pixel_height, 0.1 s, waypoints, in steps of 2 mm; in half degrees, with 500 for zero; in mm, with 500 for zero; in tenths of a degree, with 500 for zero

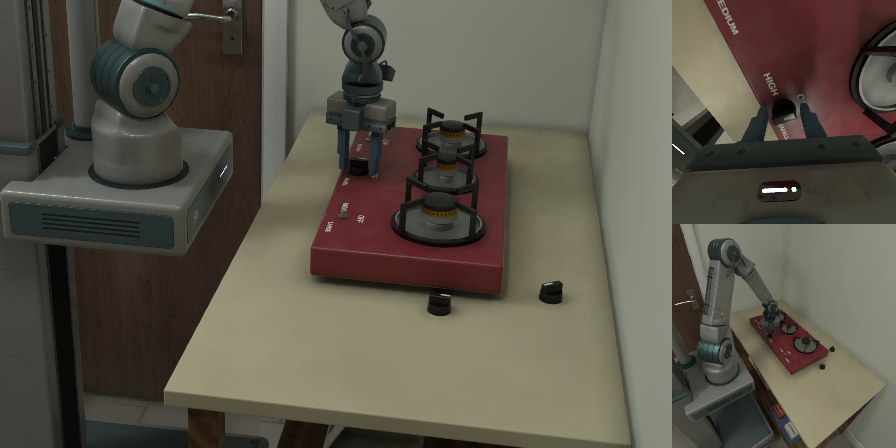R 64 727 1796, 0 100 0, 91 0 -42, 46. Base. Camera 1627, 1 42 91, 100 -3 0

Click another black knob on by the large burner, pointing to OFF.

R358163450500499500500 B500500500
